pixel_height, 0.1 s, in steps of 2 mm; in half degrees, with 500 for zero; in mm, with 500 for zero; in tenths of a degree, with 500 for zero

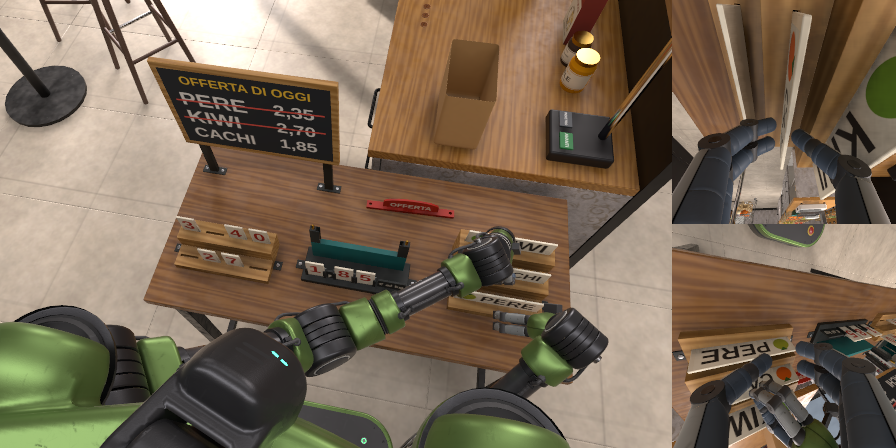R 345 985 279, -41 83 37, -91 -40 -10, 26, tips 0 -22 145, 12 21 146, -12 21 146. L 376 1019 411, 41 91 -1, 20 -8 98, 16, tips 0 17 145, 12 -17 146, -12 -17 146. Base. Camera 1991, -2 89 46, 100 2 0

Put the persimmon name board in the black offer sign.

R507319503500500500501t500499500i500499500m500500500 L504269480500500500492t500495500i500504500m500504500 B500500500
